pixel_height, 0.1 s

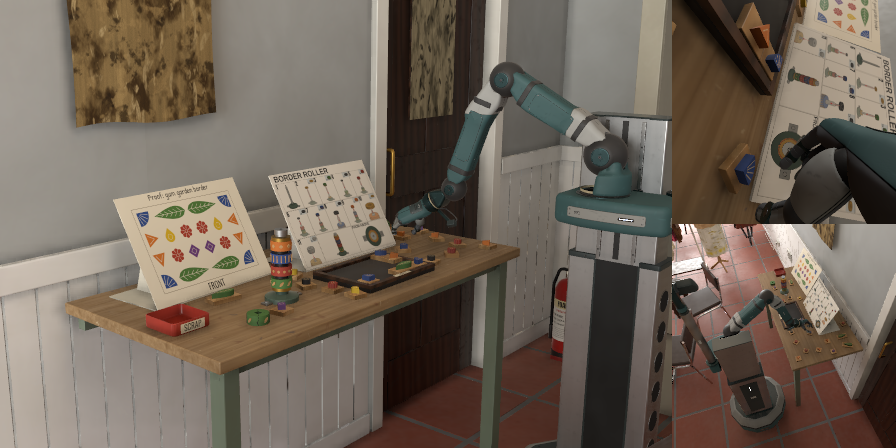R 217 610 2534, -12 72 69, -99 0 -17, 29, tips 15 16 124, 15 78 125, 7 43 74. Base. Camera 674, 0 23 97, 100 0 0

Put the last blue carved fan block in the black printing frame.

R403237046503497501506t500496500i500503500m500500500 B500500500
